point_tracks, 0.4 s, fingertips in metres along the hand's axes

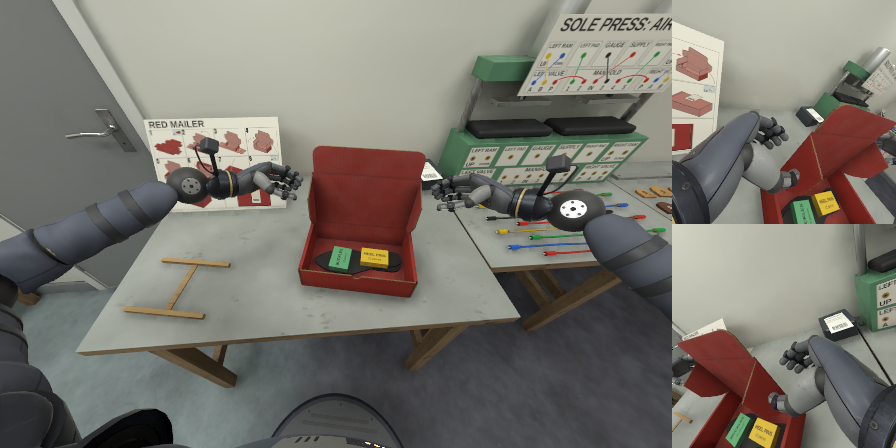R 246 -63 529, -89 24 39, 10 -73 67, 46, tips 15 16 124, 21 78 125, 4 77 125, -12 78 122, -27 80 109. L -103 -91 560, 89 36 26, -10 73 -68, 47, tips 15 -15 124, 21 -77 125, 4 -78 125, -12 -78 122, -27 -80 110. Base. Head 6 46. Camera 543, 0 -70 -72
0: (498.8, 180.7, 0.482)
1: (442.3, 206.0, 0.507)
2: (436.2, 187.6, 0.551)
3 thumb: (0.015, 0.016, 0.124)
4 index: (0.021, 0.078, 0.125)
5 middle: (0.004, 0.077, 0.125)
6 ring: (-0.012, 0.078, 0.122)
7 little: (-0.027, 0.080, 0.109)
10: (245.7, 166.0, 0.528)
11: (290.5, 195.3, 0.537)
12: (296.5, 178.7, 0.582)
13 thumb: (0.015, -0.015, 0.124)
14 index: (0.021, -0.077, 0.125)
15 middle: (0.004, -0.078, 0.125)
16 ring: (-0.012, -0.078, 0.122)
17 little: (-0.027, -0.080, 0.110)
base: (0.000, 0.000, 0.000)
head: (0.100, 0.801)

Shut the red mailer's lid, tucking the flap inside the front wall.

0: (499.6, 110.7, 0.393)
1: (441.5, 163.9, 0.460)
2: (437.6, 149.2, 0.492)
3 thumb: (0.015, 0.025, 0.124)
4 index: (0.021, 0.072, 0.126)
5 middle: (0.004, 0.074, 0.125)
6 ring: (-0.012, 0.072, 0.122)
7 little: (-0.027, 0.074, 0.109)
10: (250.9, 105.7, 0.471)
11: (290.7, 154.4, 0.513)
12: (296.7, 139.8, 0.556)
13 thumb: (0.015, -0.018, 0.124)
14 index: (0.021, -0.076, 0.125)
15 middle: (0.004, -0.077, 0.125)
16 ring: (-0.012, -0.077, 0.122)
17 little: (-0.027, -0.079, 0.110)
